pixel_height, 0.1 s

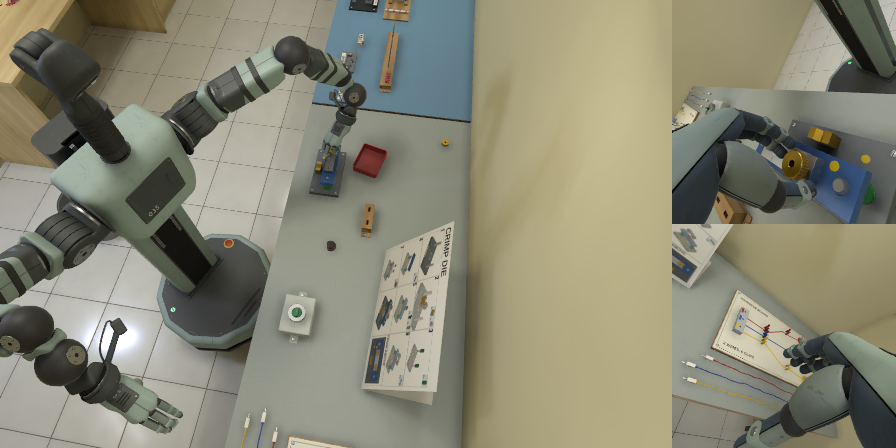R -344 854 63, 0 100 0, 83 0 -55, 81, tips 13 -10 103, 18 89 104, 3 90 105, -11 90 102. L -25 1138 852, -2 100 1, 59 0 80, 35, tips 13 -15 105, 20 -63 105, 5 -63 105, -8 -34 55. Base. Camera 1241, -1 89 45, 100 1 0

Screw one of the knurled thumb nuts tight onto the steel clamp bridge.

R156401387500500500500 L331149103501442500499i500500500m500500500r500500501 B500500500
